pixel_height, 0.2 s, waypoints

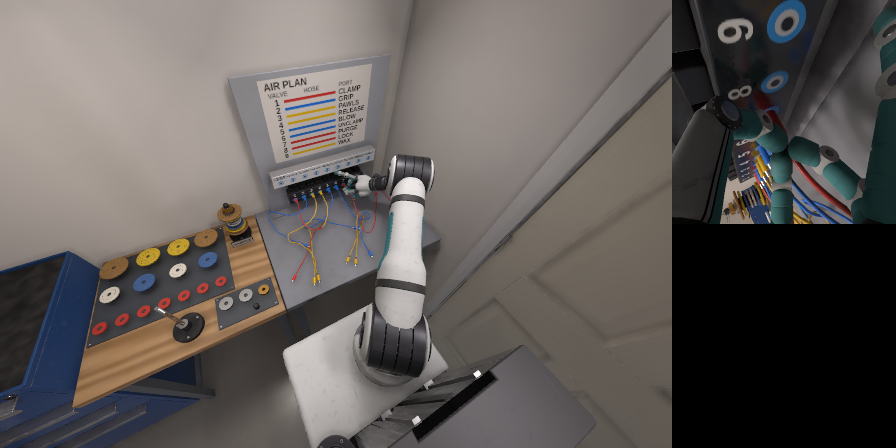R 52 734 850, -74 50 45, -24 44 -87, 6, tips 0 -9 130, 97 -31 141, 8 7 132, -9 9 132, -95 -31 143. Base. Camera 820, 0 77 64, 100 0 0

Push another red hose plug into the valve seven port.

R346187087500500500502t500496501i505498497m499503499r500502500l498499498
